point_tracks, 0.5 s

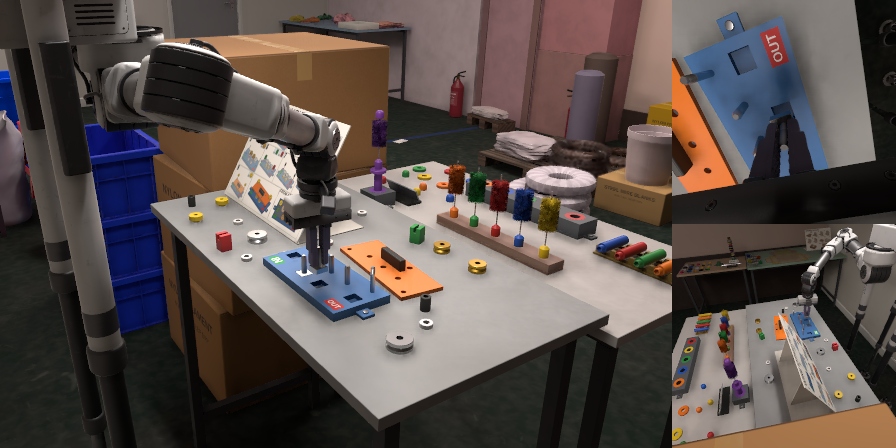R -32 61 1117, 0 92 38, -90 17 -41, 10. Base. Camera 550, 0 -93 -38
0: (316.6, 194.4, 1.071)
1: (324.8, 255.1, 1.123)
2: (309.9, 258.3, 1.111)
base: (0.000, 0.000, 0.000)

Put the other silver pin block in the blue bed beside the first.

0: (317.2, 208.3, 1.081)
1: (322.9, 268.4, 1.131)
2: (312.9, 270.6, 1.123)
